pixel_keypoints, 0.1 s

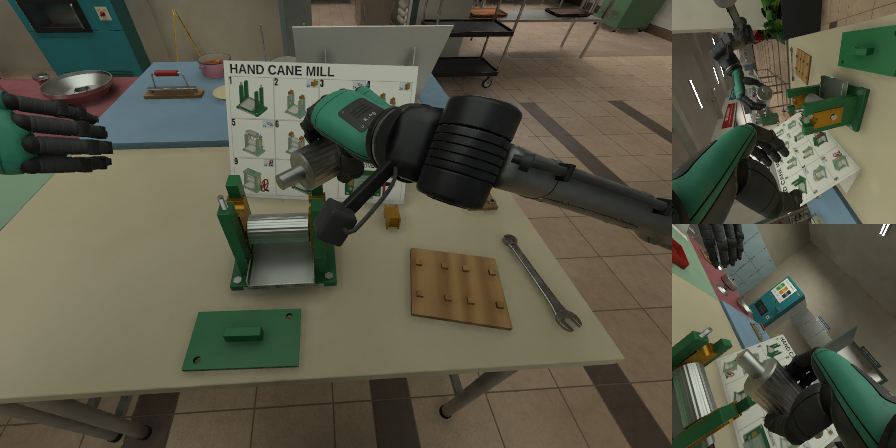R -8 -93 401, -13 16 98, -61 -79 5, 44, tips 17 16 124, 20 74 125, 4 74 126, -12 75 121, -28 70 109. L -325 -88 368, 11 -21 97, -99 -11 9, 47, tips 15 -16 125, 21 -78 125, 4 -78 125, -12 -78 122, -28 -80 109. Base. Head -3 40. Camera 1295, 1 -68 -74

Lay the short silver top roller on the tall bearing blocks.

R469324473480410488462363484t498553477i500470490m501483494r501494499l502498499 L122390496216391498267399497t500500500i500500500m500500500r500500500l500500499
